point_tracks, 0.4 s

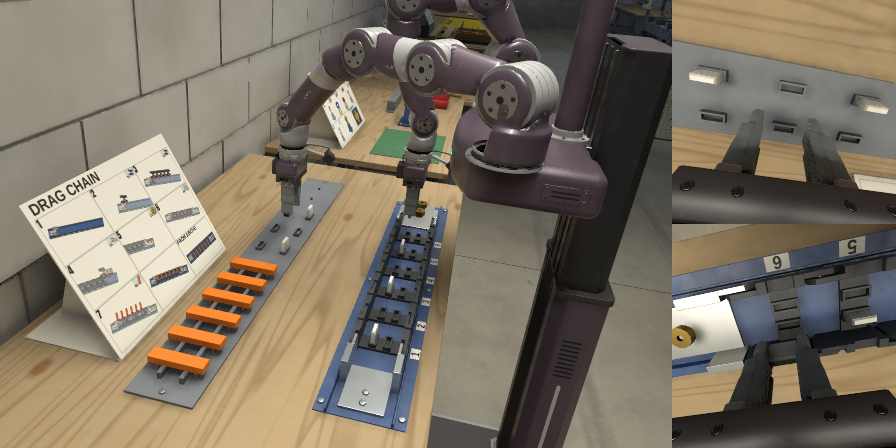R 188 -40 1406, -7 90 43, -25 41 -88, 27. L -112 -49 1395, -7 90 44, -25 41 -88, 42. Base. Camera 656, 7 -90 -44
0: (416.5, 161.6, 1.353)
1: (411.3, 203.4, 1.426)
2: (408.8, 210.5, 1.385)
10: (291.4, 157.4, 1.343)
11: (285.7, 208.1, 1.368)
12: (293.7, 198.7, 1.422)
base: (0.000, 0.000, 0.000)

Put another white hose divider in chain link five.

0: (417.0, 162.0, 1.346)
1: (411.0, 205.8, 1.408)
2: (409.9, 209.0, 1.390)
10: (291.3, 157.9, 1.337)
11: (285.5, 208.7, 1.363)
12: (293.6, 199.1, 1.417)
base: (-0.020, 0.071, 0.000)
